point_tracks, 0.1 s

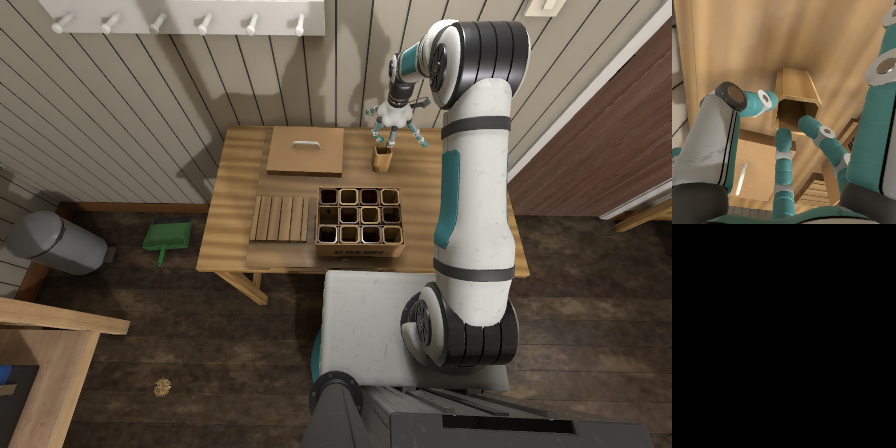R 176 -289 972, 0 42 91, -62 71 -33, 32, tips 0 -24 147, 112 -37 130, 14 19 146, -14 19 147, -112 -37 129. Base. Camera 903, 0 -42 -91
0: (394.7, 108.0, 0.863)
1: (392.2, 131.5, 0.980)
2: (383.6, 141.0, 0.963)
3: (0.000, -0.024, 0.147)
4: (0.112, -0.037, 0.130)
5: (0.014, 0.019, 0.146)
6: (-0.014, 0.019, 0.147)
7: (-0.112, -0.037, 0.129)
base: (0.000, 0.000, 0.000)

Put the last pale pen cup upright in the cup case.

0: (393.7, 111.4, 0.874)
1: (391.4, 134.0, 0.991)
2: (382.7, 143.4, 0.974)
4: (0.114, -0.036, 0.128)
5: (0.015, 0.019, 0.146)
6: (-0.015, 0.019, 0.147)
